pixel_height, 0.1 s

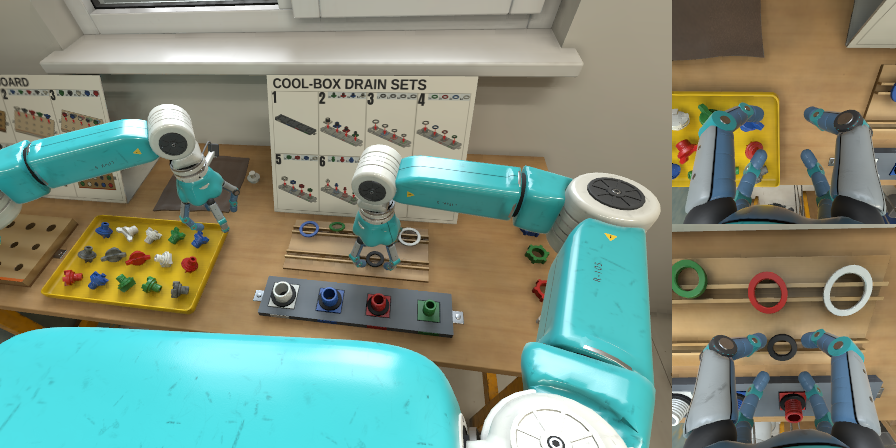R 35 586 393, 0 100 1, 58 0 -82, 54, tips 0 -34 123, 34 0 123, 0 33 123, -33 0 123. L -292 544 473, 0 100 0, 80 0 60, 61, tips 0 37 123, 37 0 123, 0 -38 123, -37 0 123. Base. Camera 630, -6 78 63, 100 8 0

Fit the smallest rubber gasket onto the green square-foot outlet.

R375253038500500500500t500501500i500500500m500499500r500500500 L216216085500500500501t500500500i500500500m500501500r500500500 B500500500
